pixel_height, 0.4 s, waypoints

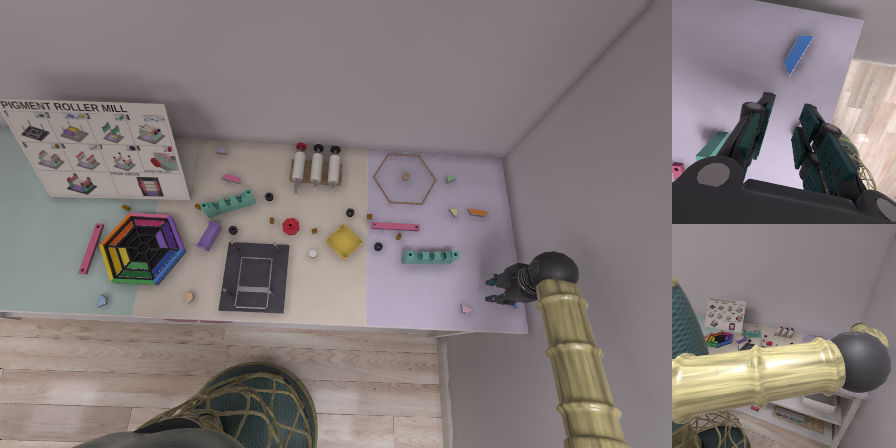R 482 901 154, 0 100 0, -19 0 -98, 32. Base. Camera 1000, 5 93 35, 100 -5 0

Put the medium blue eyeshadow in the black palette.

R512294074500522500500 B500500500
